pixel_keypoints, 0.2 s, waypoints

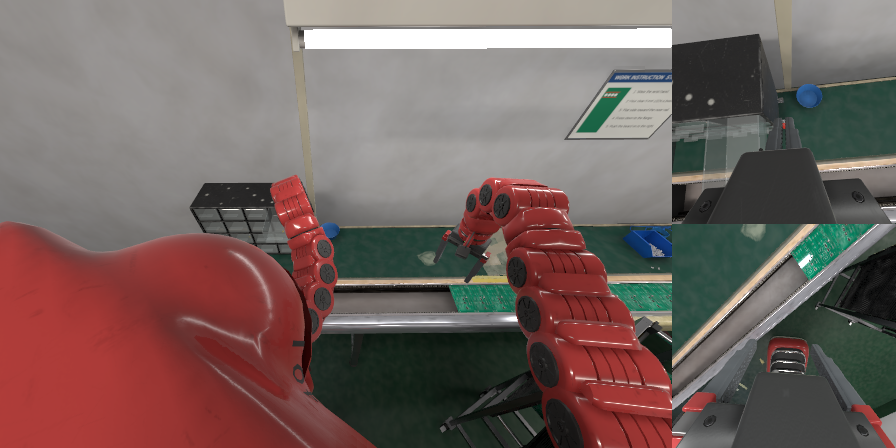R 322 122 671, 0 70 71, 71 50 -49, 80. L -133 -56 904, 0 17 99, 100 1 0, 4. Camera 919, 0 -70 -72

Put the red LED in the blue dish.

R631522500598549500632581500 L472458552477468546475468547
